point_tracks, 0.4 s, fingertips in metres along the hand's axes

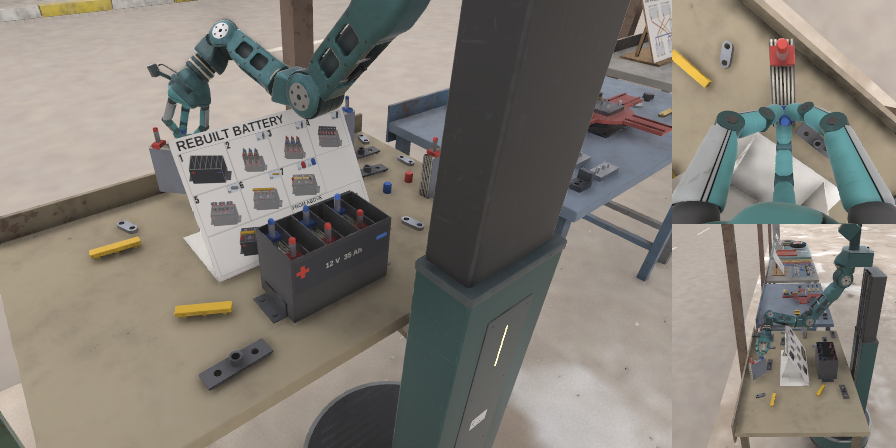R -360 -213 1107, -34 71 61, 68 -26 68, 6, tips 0 -9 152, 9 5 153, -12 7 152. Base. Camera 664, 1 -82 -57
0: (189.8, 87.0, 1.033)
1: (176.9, 133.1, 1.098)
2: (186.9, 131.7, 1.116)
3 thumb: (0.000, -0.009, 0.152)
4 index: (0.009, 0.005, 0.153)
5 middle: (-0.012, 0.007, 0.152)
base: (0.000, 0.000, 0.000)

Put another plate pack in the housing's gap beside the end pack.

0: (174.3, 48.8, 0.959)
1: (154.6, 98.4, 1.023)
2: (183.8, 98.1, 1.058)
3 thumb: (0.000, 0.021, 0.128)
4 index: (-0.032, -0.018, 0.110)
5 middle: (0.028, -0.016, 0.114)
